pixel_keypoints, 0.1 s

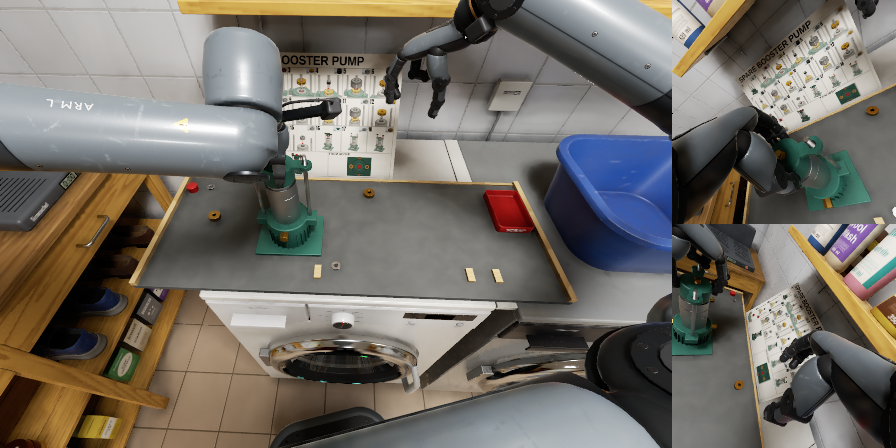R 139 -222 522, 1 62 78, -74 -53 43, 67, tips 16 5 124, 27 88 125, 6 89 125, -13 41 67. L -101 -103 497, -2 62 78, 22 77 -60, 50, tips 17 -13 123, 26 -79 125, 6 -80 125, -14 -43 57. Base. Head -12 52. Camera 546, 0 -62 -78

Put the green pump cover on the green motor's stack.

R591201498598330496555303501t500499500i500500500m500500500r500500500 L430314505443428513440398495t502478496i499511498m500512497r500500500 B500500500
